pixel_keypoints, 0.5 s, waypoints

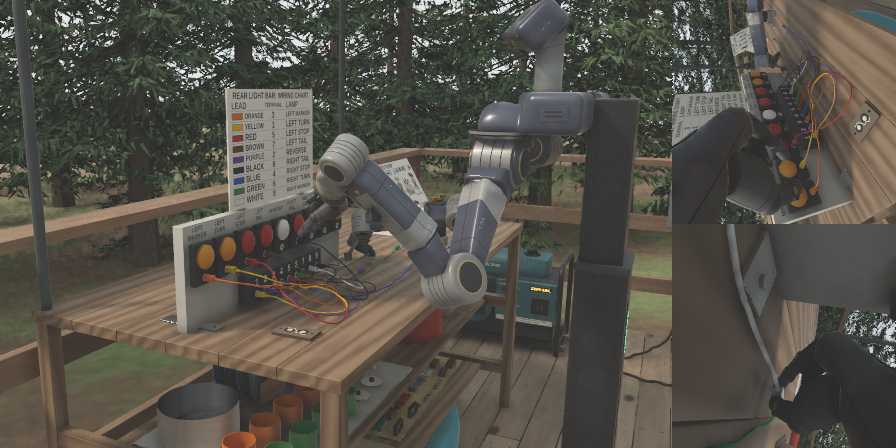R 114 98 2169, 58 49 65, -68 -15 72, 1, tips 15 36 124, 17 59 125, 6 45 65, -10 41 58, -22 41 52. L -54 11 1287, -63 63 46, -46 18 -87, 13, tips 15 -27 124, 15 -67 126, 6 -44 74, -10 -41 66, -21 -39 59. Base. Camera 556, 0 -98 -20

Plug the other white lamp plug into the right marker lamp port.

R522497480535521494531520489t503524490i504477489m500500499r499501498l500501499 L510449500469508502476505498t500500499i500500500m500500500r500500499l501501499 B500500500
